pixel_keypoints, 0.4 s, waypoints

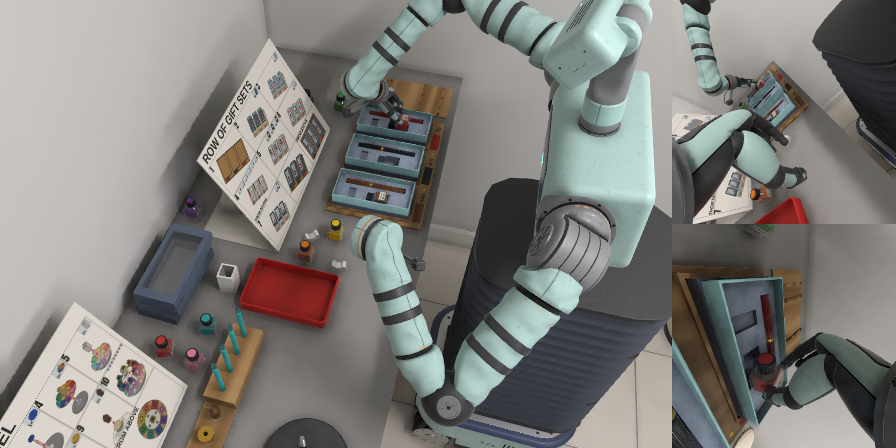R 169 -277 1567, 61 65 46, 18 -67 72, 16, tips 14 19 105, 14 59 105, 5 38 53. L 99 62 1205, 1 61 79, -19 78 -60, 23, tips 13 -14 104, 13 -64 105, 6 -37 62. Base. Camera 1142, 0 -61 -79

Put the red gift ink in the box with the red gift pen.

R538287502564342505566335498t501520494i502479493m500500500 L552489500547556501550534498t500500500i500500500m500500500 B500500500
